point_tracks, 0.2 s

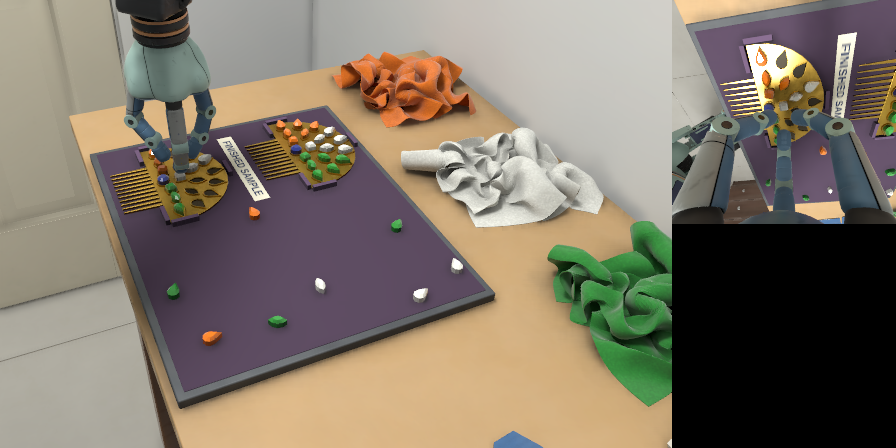R -191 -85 844, -3 77 64, 98 16 -14, 20, tips 0 -18 146, 15 9 147, -15 9 147. Base. Camera 1335, 3 -77 -63
0: (164.6, 60.6, 0.767)
1: (161.4, 149.7, 0.846)
2: (192.5, 154.5, 0.841)
3: (0.000, -0.018, 0.146)
4: (0.015, 0.009, 0.147)
5: (-0.015, 0.009, 0.147)
base: (0.000, 0.000, 0.000)

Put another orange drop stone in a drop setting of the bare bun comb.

0: (168.6, 80.1, 0.734)
1: (163.6, 172.6, 0.811)
2: (197.7, 174.9, 0.809)
3: (0.000, -0.018, 0.147)
5: (-0.016, 0.009, 0.147)
